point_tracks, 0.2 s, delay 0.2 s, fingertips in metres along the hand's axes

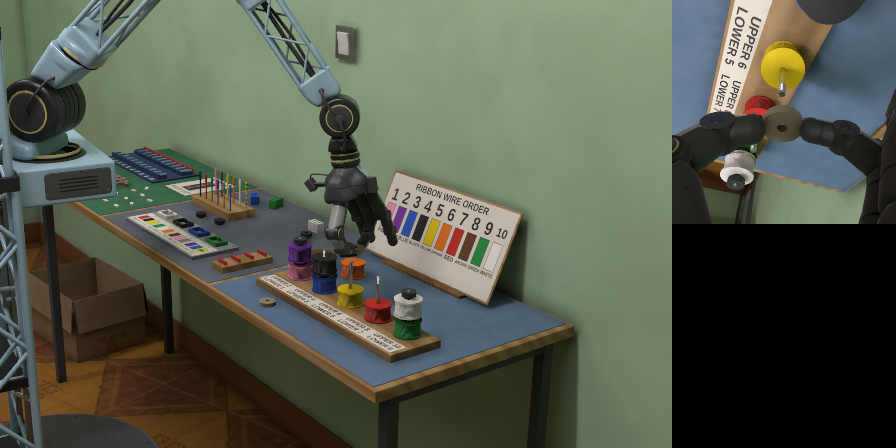R 42 51 2053, 12 97 23, 55 -26 80, 27, tips 0 -28 157, 30 103 174, 0 23 160, -30 95 176. Base. Camera 821, 1 -95 -31
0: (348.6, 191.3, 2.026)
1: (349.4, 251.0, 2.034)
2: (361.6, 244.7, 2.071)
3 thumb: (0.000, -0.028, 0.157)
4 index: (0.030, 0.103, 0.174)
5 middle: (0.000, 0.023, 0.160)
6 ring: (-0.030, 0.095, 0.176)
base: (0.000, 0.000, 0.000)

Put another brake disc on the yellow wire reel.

0: (343.7, 197.4, 2.036)
1: (346.7, 255.9, 2.049)
2: (355.2, 251.5, 2.075)
3 thumb: (0.000, -0.022, 0.155)
4 index: (0.030, 0.108, 0.170)
5 middle: (0.000, 0.016, 0.157)
